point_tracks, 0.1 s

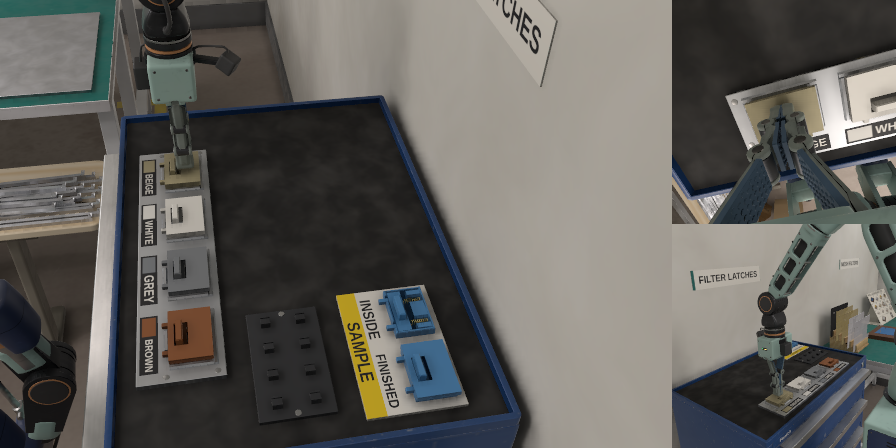R -231 -104 1110, -3 74 67, 18 66 -73, 0. Camera 716, 2 -74 -67
0: (173.7, 86.4, 1.030)
1: (182.9, 150.9, 1.118)
2: (183.3, 158.7, 1.103)

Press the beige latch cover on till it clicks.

0: (174.0, 88.8, 1.032)
1: (183.2, 152.9, 1.120)
2: (183.6, 160.7, 1.106)
